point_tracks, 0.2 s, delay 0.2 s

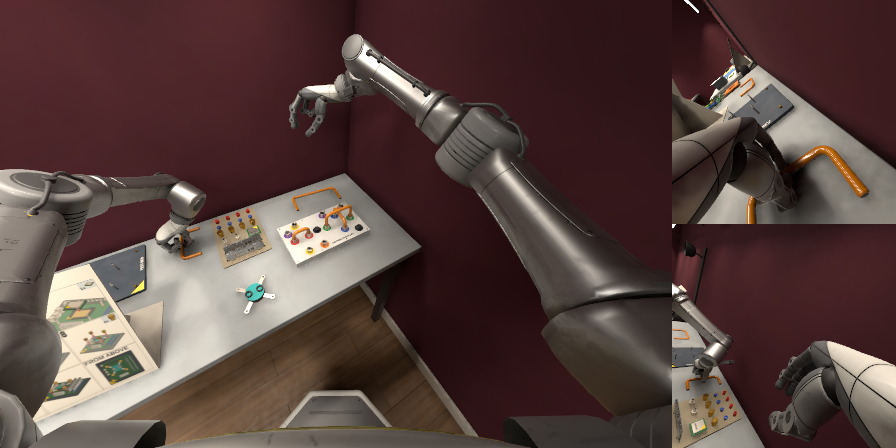R -100 -287 668, -44 68 59, -83 -55 2, 29, tips 15 28 135, 25 73 136, 7 73 135, -11 44 71. L -553 85 810, 0 68 73, 89 -33 31, 0, tips 18 -41 122, 19 -63 122, 7 -47 74, -11 -44 66. Base. Camera 1456, 0 -68 -74
0: (317.0, 84.7, 0.597)
1: (308.2, 131.2, 0.668)
2: (294.5, 122.1, 0.669)
3: (0.015, 0.028, 0.135)
4: (0.025, 0.073, 0.136)
5: (0.007, 0.073, 0.135)
6: (-0.011, 0.044, 0.071)
10: (163.3, 224.1, 0.721)
11: (185.1, 245.5, 0.813)
12: (179.0, 247.5, 0.806)
13: (0.018, -0.041, 0.122)
14: (0.019, -0.063, 0.122)
15: (0.007, -0.047, 0.074)
16: (-0.011, -0.044, 0.066)
base: (0.000, 0.000, 0.000)

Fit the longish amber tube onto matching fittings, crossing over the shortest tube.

0: (317.0, 84.8, 0.597)
1: (308.2, 131.2, 0.668)
2: (294.5, 122.2, 0.669)
3: (0.015, 0.028, 0.134)
6: (-0.011, 0.044, 0.072)
10: (161.1, 220.9, 0.711)
11: (183.4, 243.0, 0.802)
12: (177.2, 245.0, 0.796)
13: (0.019, -0.052, 0.117)
14: (0.021, -0.053, 0.118)
15: (0.007, -0.047, 0.069)
16: (-0.011, -0.045, 0.060)
